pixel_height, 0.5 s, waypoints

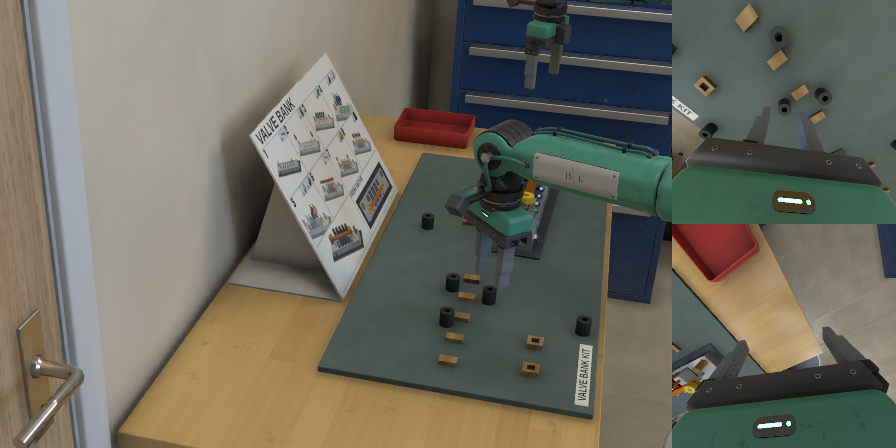R 451 686 2039, 0 100 0, 57 0 82, 110. L 259 774 1351, 1 100 1, -46 0 89, 40. Base. Camera 837, 1 46 89, 100 -2 0

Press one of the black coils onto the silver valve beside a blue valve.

R541074151 L490275057500500500496 B500500500
